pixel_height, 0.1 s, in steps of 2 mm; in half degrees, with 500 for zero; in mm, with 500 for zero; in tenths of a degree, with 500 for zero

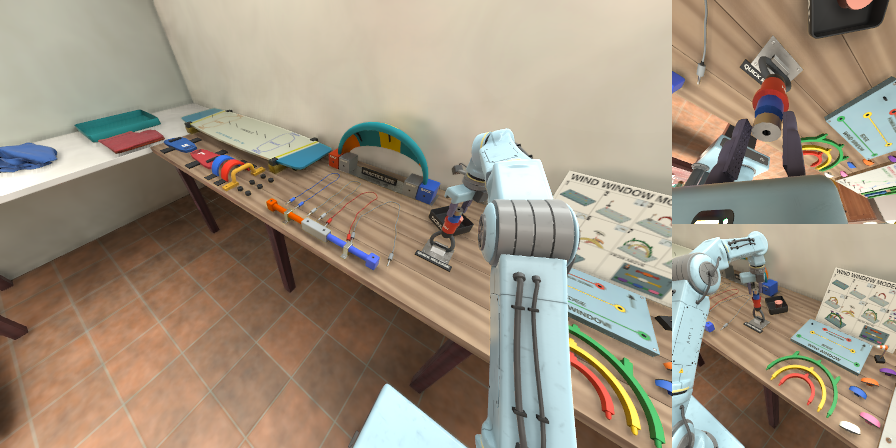R 387 443 527, -1 100 -1, 94 1 35, 38. Base. Camera 1459, 0 69 72, 100 0 0

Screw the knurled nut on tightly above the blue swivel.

R459207508500446500500 B500500500
